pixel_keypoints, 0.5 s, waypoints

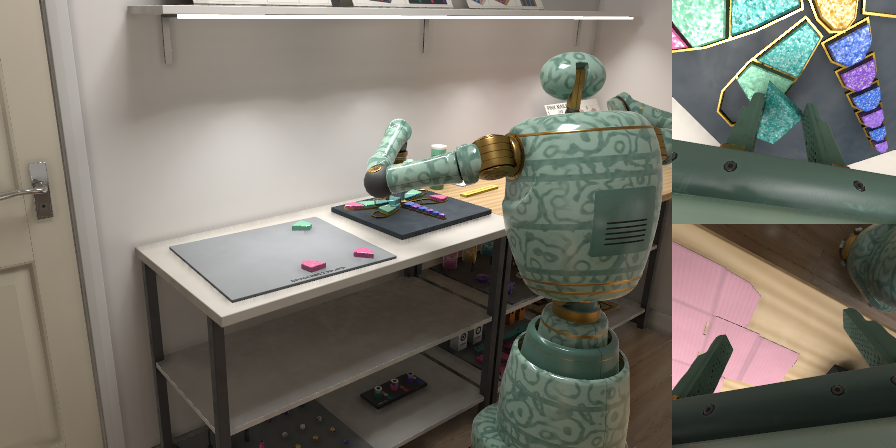R 939 -191 2067, -1 95 33, -22 32 -92, 110. L 194 -91 1995, -1 95 32, 100 3 -6, 38. Base. Camera 638, 0 -95 -32

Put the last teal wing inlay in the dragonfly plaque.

R778363500769409500776422500 L577397539581451532570447545 B500500500
